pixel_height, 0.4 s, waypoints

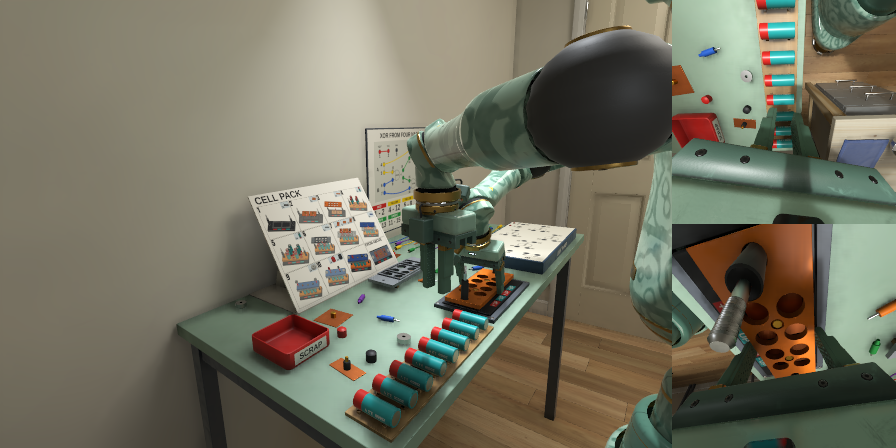R 333 357 835, 23 94 25, -74 0 67, 80. L 151 232 557, 1 100 1, 55 0 -84, 22. Base. Camera 388, -1 22 97, 100 5 0

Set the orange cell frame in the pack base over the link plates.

R480282032501499500512 L436281156 B500500500
